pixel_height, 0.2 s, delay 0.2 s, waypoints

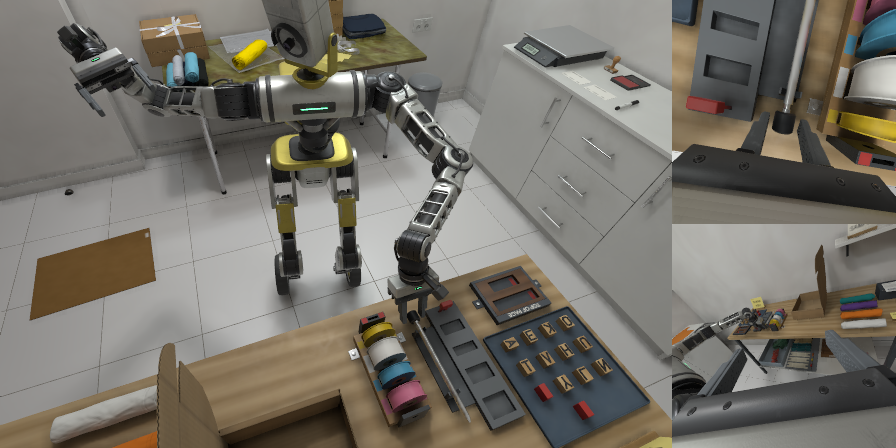R -466 426 744, 67 29 -69, -74 13 -66, 110. L 201 819 420, 11 95 -30, -94 0 -33, 40. Base. Camera 854, 1 75 66, 100 -1 0

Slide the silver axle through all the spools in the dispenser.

R124096428 L411315029499499499460 B500500500
